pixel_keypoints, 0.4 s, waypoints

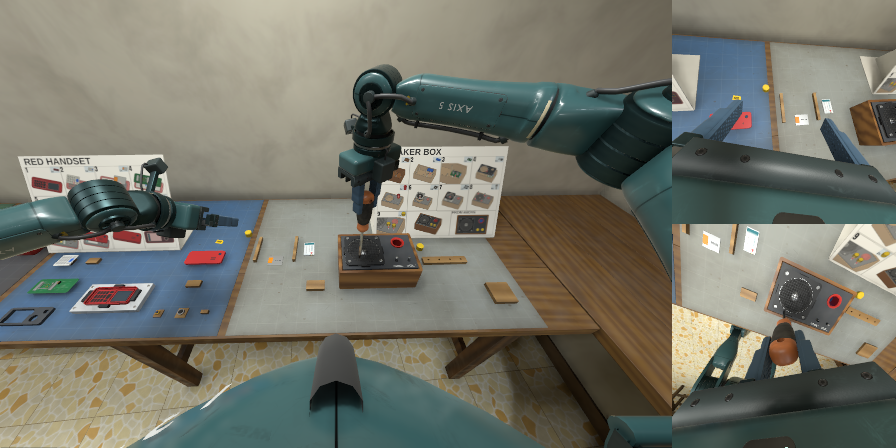R 61 -42 471, -1 74 67, 81 -39 44, 31. L -297 -14 531, 19 6 98, 97 15 -20, 110. Base. Head 0 43. Camera 570, 0 -73 -68

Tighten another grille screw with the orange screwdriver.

R522388495516479489520462504 L327482500
